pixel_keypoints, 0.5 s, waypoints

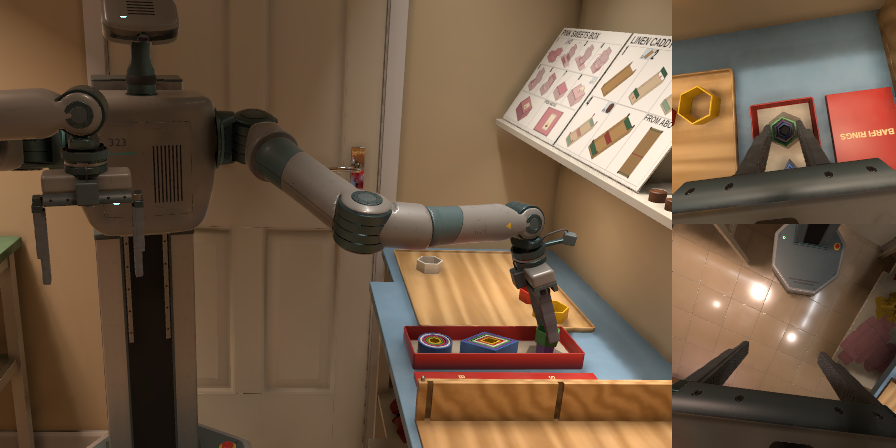R -390 77 1118, -4 95 30, 95 -6 32, 128. L 449 226 1469, 30 90 31, 7 31 -95, 44. Base. Camera 694, 4 -95 -30

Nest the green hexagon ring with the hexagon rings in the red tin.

R254462500210575500306564500 L696602506713685509703666503 B500500500
